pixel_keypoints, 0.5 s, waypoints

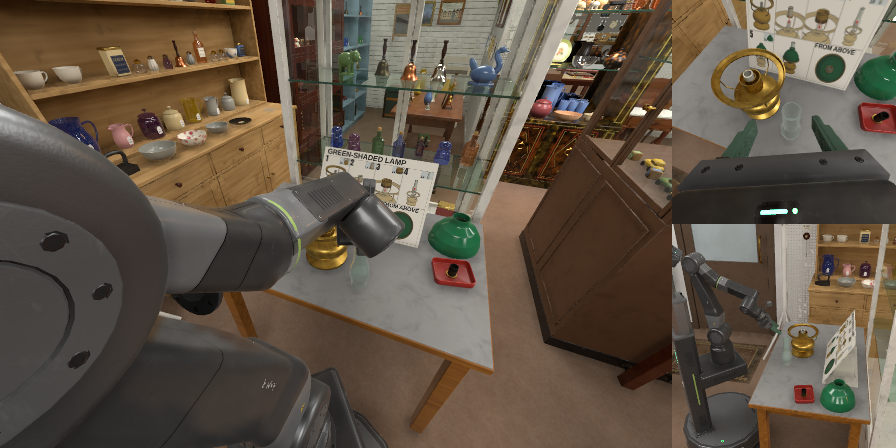R 57 30 616, 0 11 99, 100 -3 1, 78. Camera 643, 0 -78 -62

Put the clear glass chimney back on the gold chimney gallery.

R531547518507538519546540513
